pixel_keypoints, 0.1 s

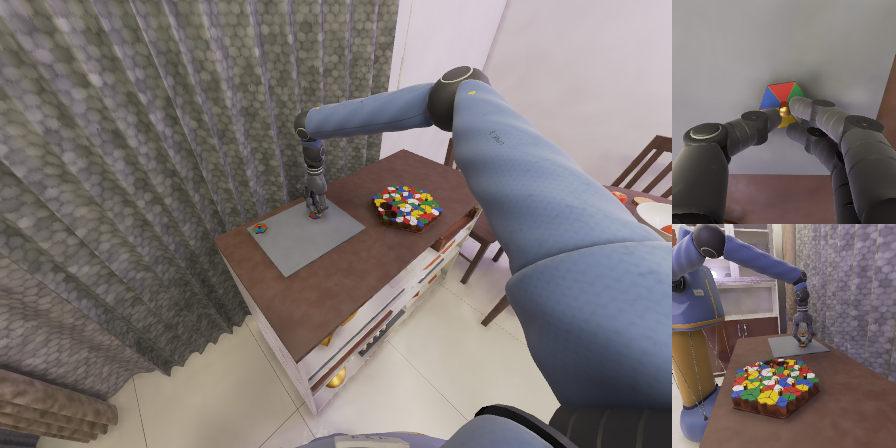R -80 -63 991, -1 74 67, -60 -54 59, 5, tips 0 -14 175, 15 14 177, -15 13 177. Base. Head -10 42. Camera 662, 0 -74 -67

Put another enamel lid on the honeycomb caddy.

R479434485482472490480469483t500504499i500496498m500498500 B500500500
